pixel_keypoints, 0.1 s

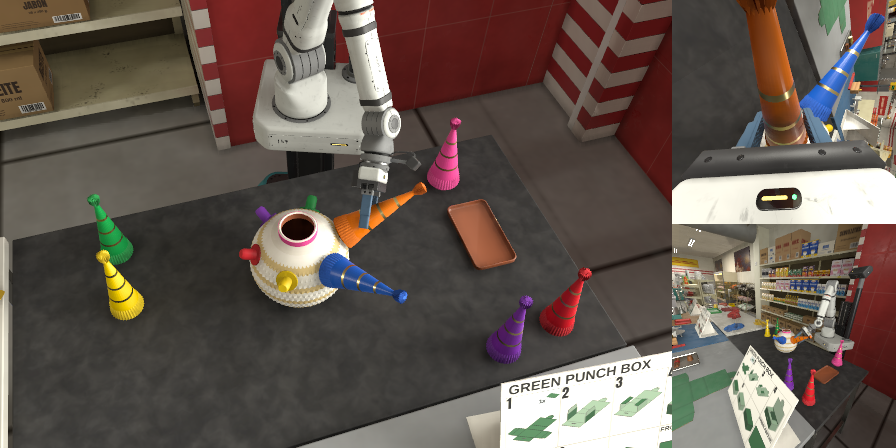R 68 -2 1411, -14 99 4, -23 0 -97, 54. Base. Camera 1290, 1 -61 -79

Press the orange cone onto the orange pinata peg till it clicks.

R538418500532497496527497503
